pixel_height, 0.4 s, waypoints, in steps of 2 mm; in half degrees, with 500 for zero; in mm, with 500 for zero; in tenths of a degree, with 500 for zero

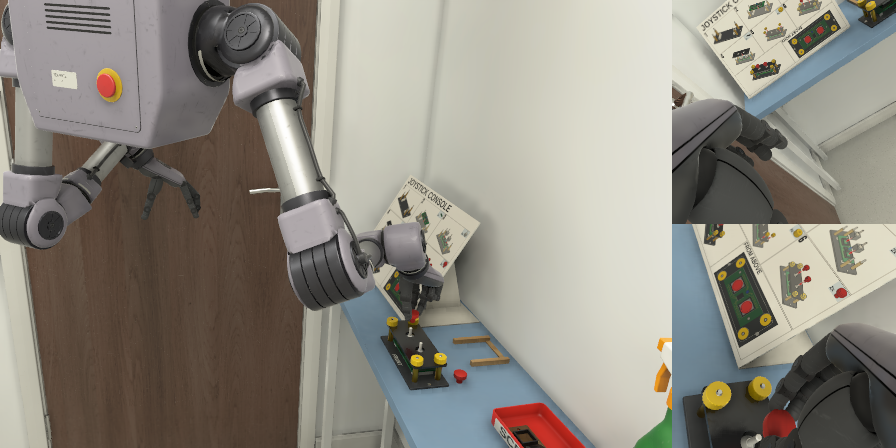R 198 579 1089, 1 100 1, 53 -2 85, 19, tips 14 29 124, 22 61 125, 5 63 125, -12 42 56, -28 39 51. L -373 465 1306, 0 100 0, -94 0 -34, 96, tips 15 12 123, 26 -105 124, 5 -106 125, -16 -106 122, -40 -102 103. Base. Camera 1484, 2 34 94, 100 -6 0

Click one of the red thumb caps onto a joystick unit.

R410313448500500500485t503526491i499487496m500488495r500500500l500500500 B500500500
